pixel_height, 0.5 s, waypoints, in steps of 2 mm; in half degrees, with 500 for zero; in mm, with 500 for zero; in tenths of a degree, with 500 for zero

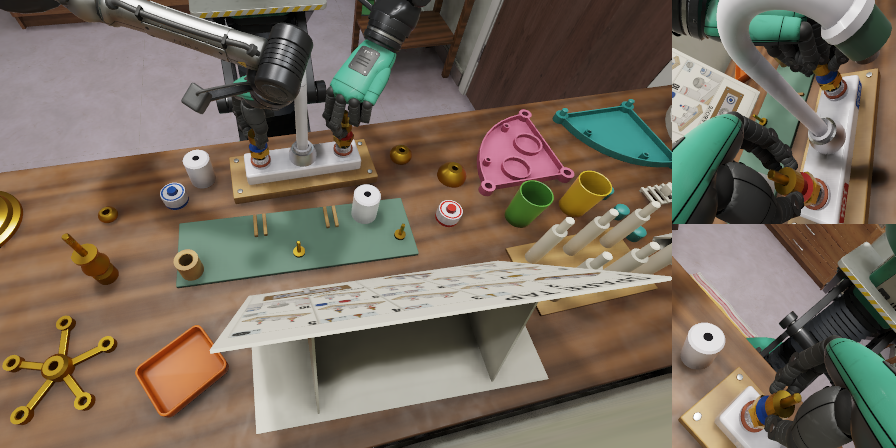R -111 460 463, 0 100 0, -50 0 87, 18, tips 15 31 124, 24 63 126, 6 64 125, -10 41 57, -22 42 51. L 37 458 498, -1 100 0, 60 1 80, 18, tips 15 -30 124, 23 -63 125, 6 -63 125, -10 -42 57, -22 -42 51. Base. Camera 1335, 4 84 54, 100 -5 0

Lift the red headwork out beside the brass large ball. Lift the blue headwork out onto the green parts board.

R244126457500557500485t501513497i499492498m500495498r499500500l500500500 L367110456500496500485t500486496i499507498m500506498r500500500l501501501
